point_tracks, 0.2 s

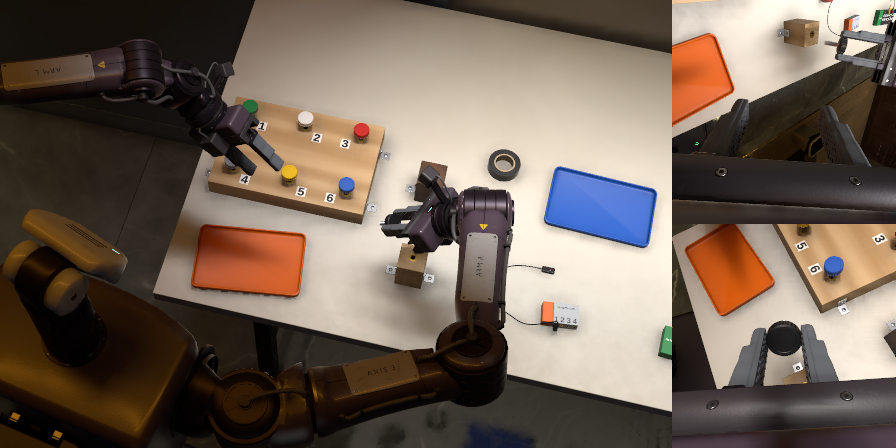R 102 -2 1918, -62 4 78, 55 -69 47, 29. L -123 -99 1866, 62 59 52, 68 -7 -73, 61. Camera 2667, 2 -47 -88
0: (443.3, 218.4, 1.824)
1: (387.0, 231.5, 1.906)
2: (401.8, 211.8, 1.929)
10: (212.6, 117.9, 1.803)
11: (276.8, 161.1, 1.836)
12: (245.9, 166.5, 1.895)

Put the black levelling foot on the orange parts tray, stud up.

0: (443.0, 220.7, 1.826)
1: (384.8, 221.5, 1.905)
2: (390.5, 213.1, 1.914)
10: (213.0, 125.1, 1.828)
11: (279.2, 163.9, 1.848)
12: (256.1, 172.3, 1.906)
